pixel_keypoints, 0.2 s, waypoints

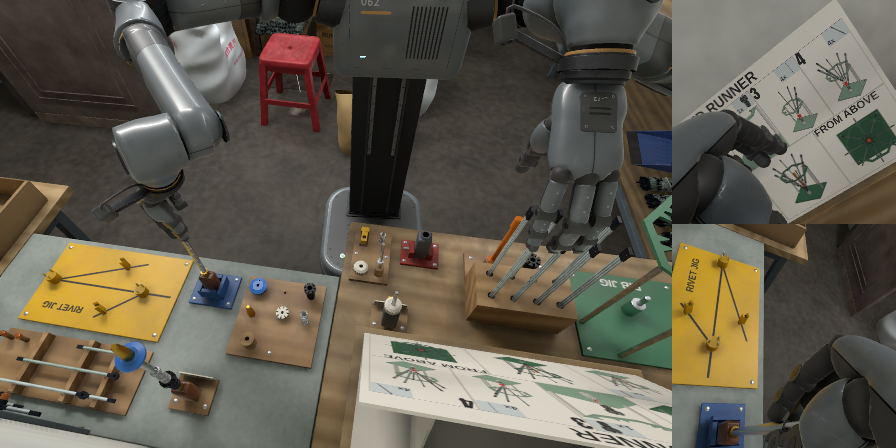R -279 14 651, 22 70 68, -72 -36 60, 5, tips 17 35 123, 24 57 124, 6 55 124, -14 42 57. L 239 -28 444, 1 58 82, 8 -81 57, 96, tips 17 13 122, 29 -106 123, 6 -107 125, -18 -107 121. Base. Camera 778, -1 -58 -82

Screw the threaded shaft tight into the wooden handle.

R296439488349512500336509496t500497500i500503500m500504500r500500500 L750343500 B500500500
